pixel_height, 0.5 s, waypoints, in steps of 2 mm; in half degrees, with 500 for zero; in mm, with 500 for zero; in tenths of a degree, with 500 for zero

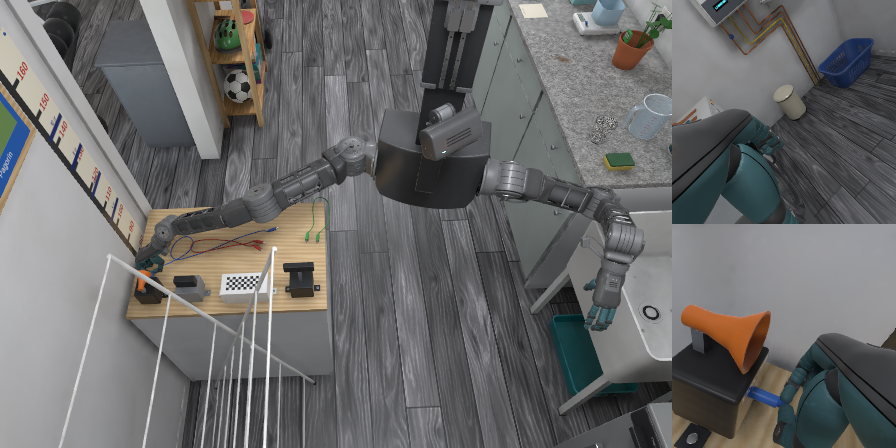R -693 1493 789, 1 95 -30, -100 0 -4, 0, tips 15 36 106, 19 52 108, 7 45 62, -10 43 55. L 672 1240 537, 0 100 0, 22 0 98, 96, tips 15 12 123, 21 -106 124, 4 -106 125, -13 -107 122. Base. Camera 1524, -2 83 55, 100 2 0

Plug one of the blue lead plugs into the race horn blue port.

R153273015499500500501t504510495i502491494m500500500r500498502 L588306143500500500500 B500500500
